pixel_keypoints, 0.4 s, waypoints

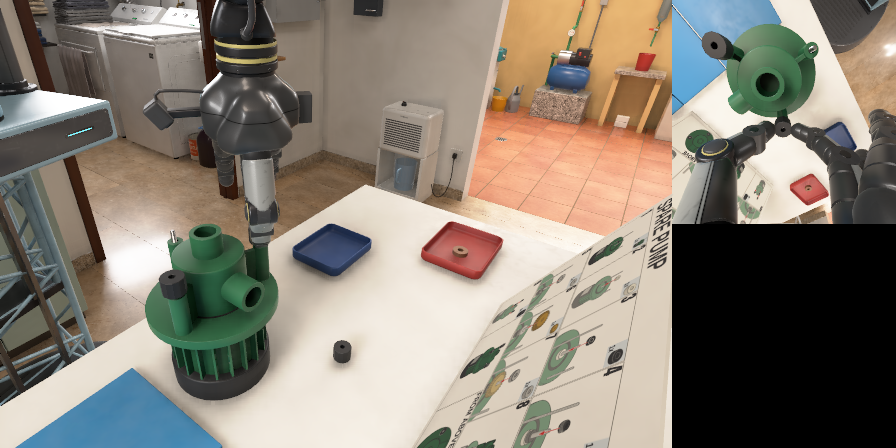R -96 -6 511, -5 84 54, -27 -53 80, 20, tips 0 -24 175, 30 113 166, 0 19 178, -30 113 167. Base. Camera 467, 3 -86 -51

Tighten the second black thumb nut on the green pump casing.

R411350502415498515428484489t500510496i500487508m500484494r500487508 B500500500
